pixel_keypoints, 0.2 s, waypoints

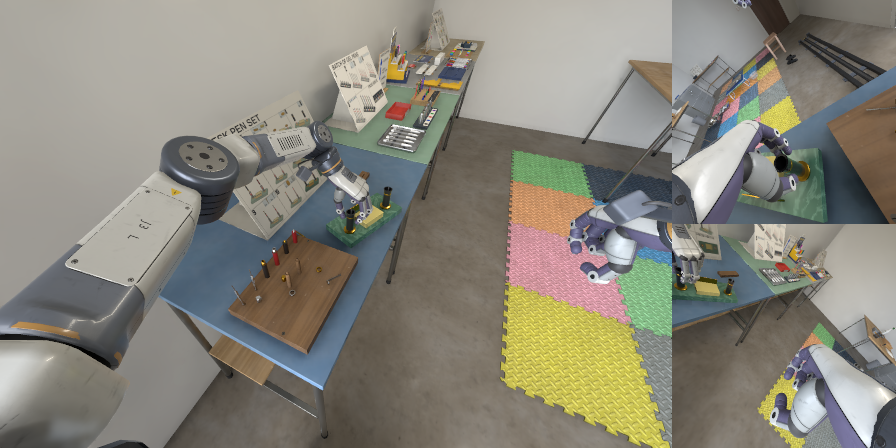R 380 61 427, -1 72 69, 20 -68 71, 11, tips 18 28 107, 18 66 108, 6 43 74, -10 40 66, -21 39 59. L 40 -21 740, 0 73 69, -94 -23 25, 28, tips 15 -26 125, 24 -68 125, 6 -69 125, -10 -41 66, -22 -40 59. Head 12 44. Camera 1350, 0 -72 -69

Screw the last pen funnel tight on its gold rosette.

R799468499746570496735543503t500500500i500500500m500500500r500500500l501500500 L516432500507486494521488506t500500500i500500500m499500501r500500500l500500500 E501500
